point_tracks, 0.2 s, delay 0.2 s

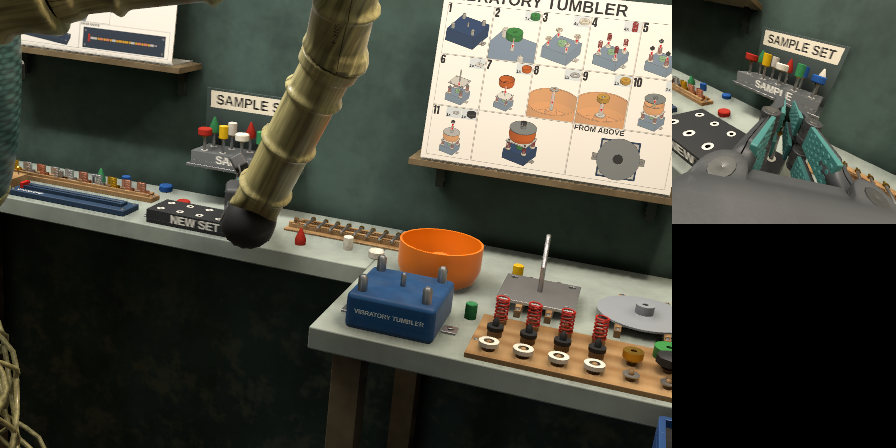R -156 -74 1614, -8 -30 95, 99 6 10, 9. Camera 520, 8 -95 -30
0: (248.1, 200.6, 1.500)
1: (241.0, 181.7, 1.613)
2: (256.8, 182.7, 1.616)

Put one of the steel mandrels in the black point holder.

0: (247.6, 206.6, 1.503)
1: (242.9, 187.4, 1.616)
2: (254.1, 188.1, 1.618)
